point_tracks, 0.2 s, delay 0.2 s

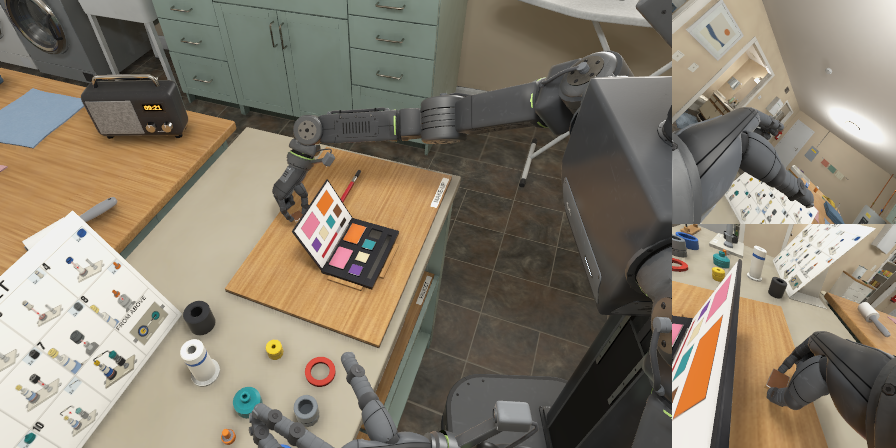R -94 -21 1141, 22 81 54, -85 43 -31, 14, tips 13 19 104, 13 53 105, 5 37 54, -8 34 48, -18 34 43. L -24 146 428, -63 -61 48, 74 -30 60, 81, tips 13 10 103, 18 -89 104, 3 -89 105, -11 -90 102, -24 -88 86. Base. Camera 862, -7 -67 -73
0: (280.9, 169.6, 1.076)
1: (301.3, 210.8, 1.146)
2: (288.7, 217.0, 1.136)
3: (0.013, 0.019, 0.104)
4: (0.013, 0.053, 0.105)
5: (0.005, 0.037, 0.054)
6: (-0.008, 0.034, 0.048)
7: (-0.018, 0.034, 0.043)
10: (402.7, 507.8, 0.370)
11: (349.3, 360.7, 0.458)
12: (260.7, 417.7, 0.398)
13: (0.013, 0.010, 0.103)
14: (0.018, -0.089, 0.104)
15: (0.003, -0.089, 0.105)
16: (-0.011, -0.090, 0.102)
17: (-0.024, -0.088, 0.086)
base: (0.000, 0.000, 0.000)

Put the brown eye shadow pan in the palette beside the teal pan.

0: (323.4, 142.2, 1.111)
1: (333.7, 187.6, 1.175)
2: (325.5, 188.9, 1.173)
3: (0.014, 0.027, 0.103)
4: (0.014, 0.045, 0.103)
5: (0.005, 0.037, 0.055)
6: (-0.009, 0.035, 0.049)
7: (-0.018, 0.034, 0.044)
10: (403.4, 505.2, 0.371)
11: (349.8, 358.9, 0.459)
12: (261.5, 415.5, 0.399)
